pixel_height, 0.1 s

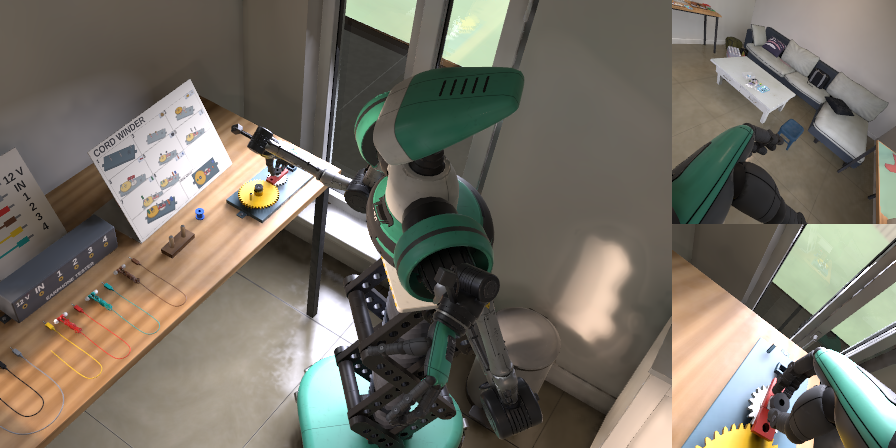R -61 1548 1715, 0 100 3, 57 -2 82, 17, tips 16 28 124, 24 59 125, 7 61 125, -10 43 56, -22 42 51. L 159 1044 656, -84 53 -14, -26 -15 95, 96, tips 15 12 123, 21 -106 124, 4 -106 125, -13 -107 122, -28 -104 102. Base. Camera 1613, 6 72 69, 100 -8 0

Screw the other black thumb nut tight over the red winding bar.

R277168065500518500485t502517496i498491497m499492497r500500500l500500500 L383382569 B500500500
